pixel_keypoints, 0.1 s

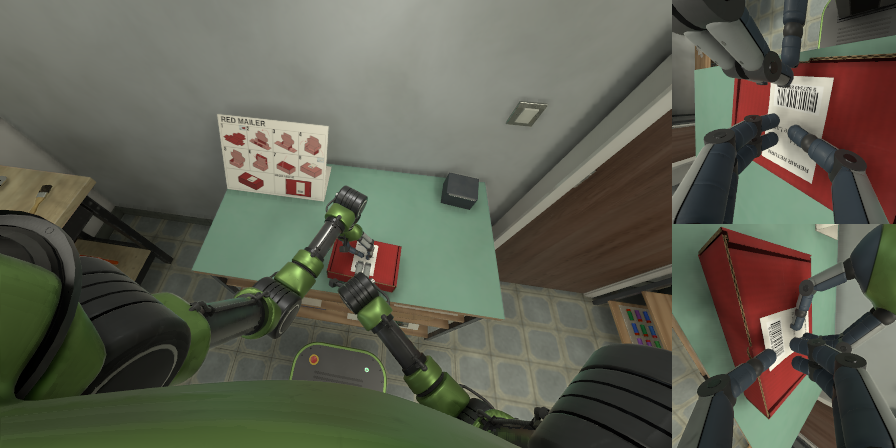R 85 153 865, 20 -33 92, 17 -92 -36, 15, tips 0 -17 145, 12 15 146, -12 15 146. L 96 101 914, 50 68 54, -81 15 56, 9, tips 0 13 144, 12 -13 146, -12 -13 147. Base. Camera 935, 0 -49 -87

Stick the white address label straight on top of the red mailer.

R518620484521594488524577484t500500500i500501500m500500500 L511505495520542506537539485t500534505i500499501m500500500 B500500500
